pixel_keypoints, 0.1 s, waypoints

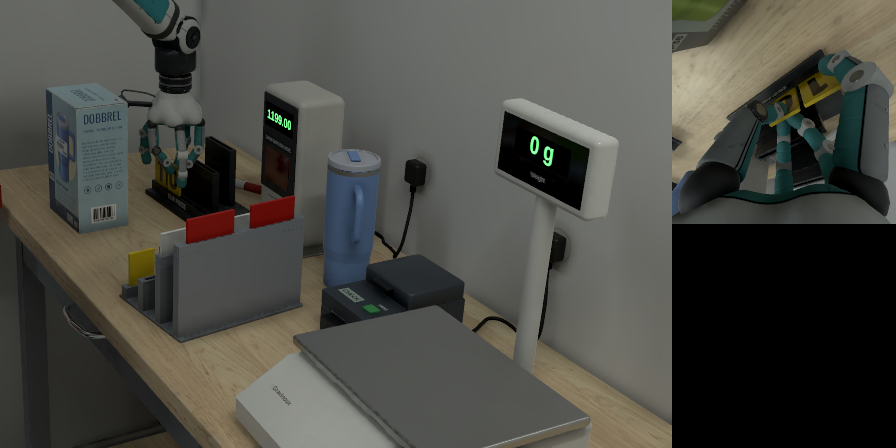R -301 -107 2090, -7 92 39, 81 -18 56, 2, tips 0 -8 146, 67 -22 147, 6 8 144, -6 8 144, -67 -22 147. Camera 791, 6 -92 -38

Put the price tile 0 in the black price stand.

R339322500330415498347412502t500492500i500501500m503505501r497505501l500501500
